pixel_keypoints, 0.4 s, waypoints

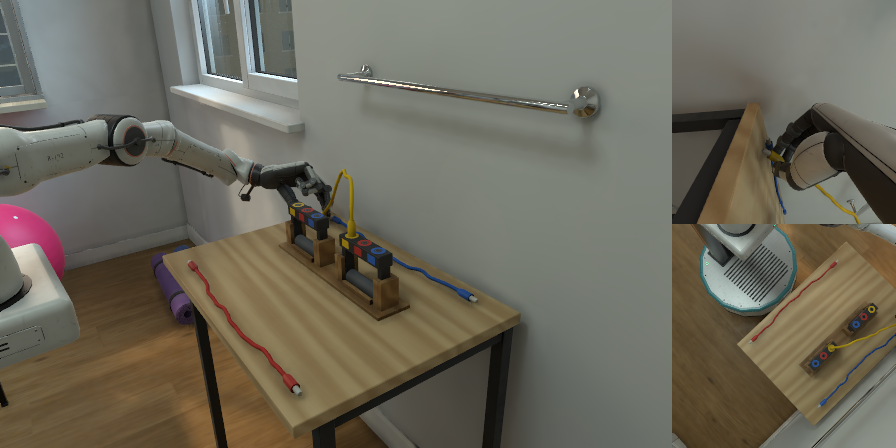R -41 -33 1397, 62 73 -28, 77 -53 35, 8, tips 21 50 176, 34 81 179, 10 78 178, -14 58 83, -30 58 75. Base. Camera 550, -4 -92 -39

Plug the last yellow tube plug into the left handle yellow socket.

R450422488477466489482459488t504533486i496482493m498483492r499503497l500501498
